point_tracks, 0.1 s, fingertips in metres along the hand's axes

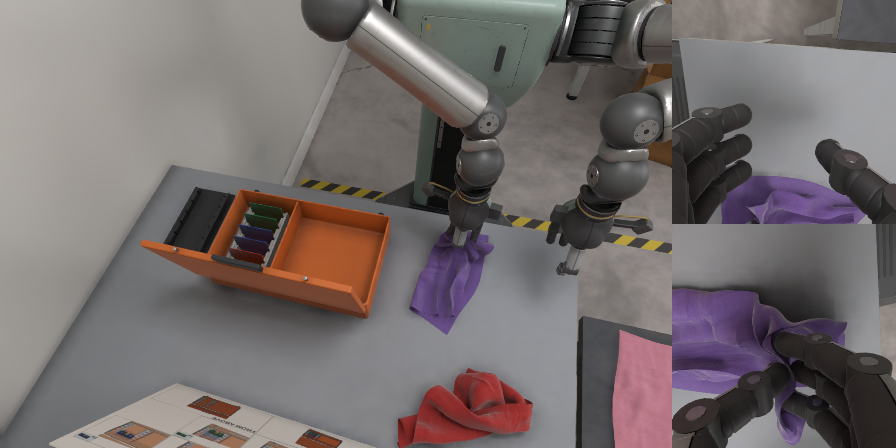R 263 27 956, 10 55 83, 43 -77 47, 0, tips 0 -5 142, 23 4 144, 0 12 147, -23 3 144. L 424 55 851, 9 55 83, -29 81 -50, 44, tips 0 32 145, 23 -31 147, 0 -30 147, -23 -30 147. Base. Camera 896, -9 -55 -83
0: (469.2, 201.8, 0.857)
1: (459.5, 239.6, 0.951)
2: (462.4, 232.1, 0.960)
3 thumb: (0.000, -0.005, 0.142)
4 index: (0.023, 0.004, 0.144)
5 middle: (0.000, 0.012, 0.147)
6 ring: (-0.023, 0.003, 0.144)
10: (587.0, 216.7, 0.751)
11: (562.3, 267.6, 0.835)
12: (563.8, 238.4, 0.867)
13 thumb: (0.000, 0.032, 0.145)
14 index: (0.023, -0.031, 0.147)
15 middle: (0.000, -0.030, 0.147)
16 ring: (-0.023, -0.030, 0.147)
base: (0.000, 0.000, 0.000)

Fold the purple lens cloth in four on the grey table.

0: (469.1, 201.7, 0.856)
1: (459.4, 239.5, 0.951)
2: (462.3, 231.9, 0.960)
3 thumb: (0.000, 0.002, 0.139)
4 index: (0.023, 0.002, 0.144)
5 middle: (0.000, 0.001, 0.144)
6 ring: (-0.023, 0.001, 0.144)
10: (586.9, 216.7, 0.751)
11: (562.2, 267.7, 0.835)
12: (563.7, 238.3, 0.867)
